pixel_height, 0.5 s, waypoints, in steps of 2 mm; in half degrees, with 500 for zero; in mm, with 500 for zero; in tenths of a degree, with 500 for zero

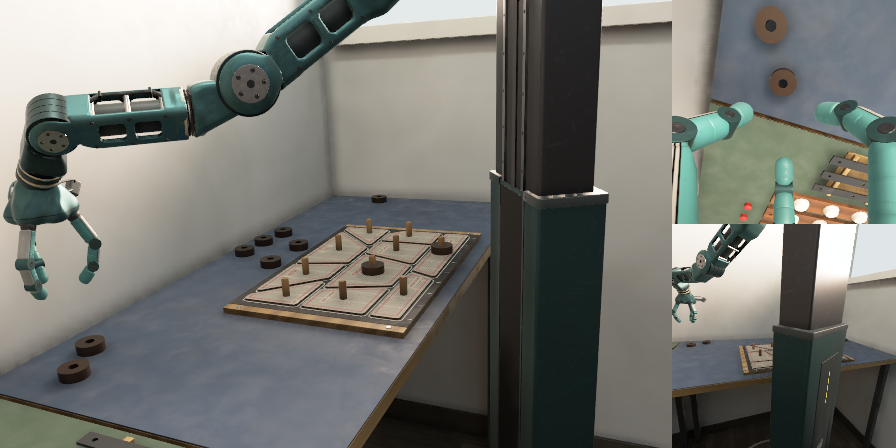R -440 302 872, 0 100 0, 81 0 -59, 63, tips 0 -40 152, 34 20 152, -35 20 153. Base. Camera 1287, -2 27 96, 100 6 0

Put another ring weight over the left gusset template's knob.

R069352431500500500501t500500500i501500500m500500500 B500500500
